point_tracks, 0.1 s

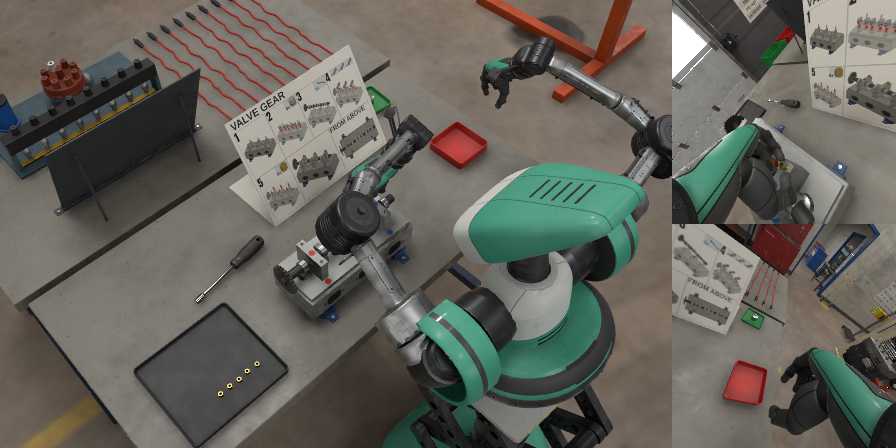R 386 -313 1679, 2 61 79, -43 -71 56, 22, tips 15 21 124, 16 72 125, 6 44 74, -10 40 66, -21 39 60. L 70 -63 1616, 2 61 80, 95 -26 18, 8, tips 17 -30 106, 18 -62 108, 6 -44 64, -10 -42 57, -22 -41 51. Base. Camera 1404, -2 -61 -80
0: (499.8, 57.0, 1.584)
1: (496.4, 101.4, 1.667)
2: (486.8, 91.0, 1.691)
3: (0.015, 0.021, 0.124)
4: (0.016, 0.072, 0.125)
5: (0.006, 0.044, 0.074)
6: (-0.010, 0.040, 0.066)
7: (-0.021, 0.039, 0.060)
10: (365.6, 162.2, 1.520)
11: (370.2, 194.9, 1.618)
12: (359.1, 197.9, 1.613)
13: (0.017, -0.030, 0.106)
14: (0.018, -0.062, 0.108)
15: (0.006, -0.044, 0.064)
16: (-0.010, -0.042, 0.057)
17: (-0.022, -0.041, 0.051)
base: (0.000, 0.000, 0.000)

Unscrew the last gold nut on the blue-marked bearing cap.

0: (499.4, 57.0, 1.583)
1: (496.1, 101.3, 1.667)
2: (486.5, 90.9, 1.690)
4: (0.016, 0.073, 0.125)
10: (364.8, 161.7, 1.520)
11: (369.9, 196.8, 1.614)
12: (358.1, 195.7, 1.617)
14: (0.017, -0.065, 0.108)
15: (0.006, -0.043, 0.071)
16: (-0.010, -0.041, 0.061)
17: (-0.021, -0.040, 0.054)
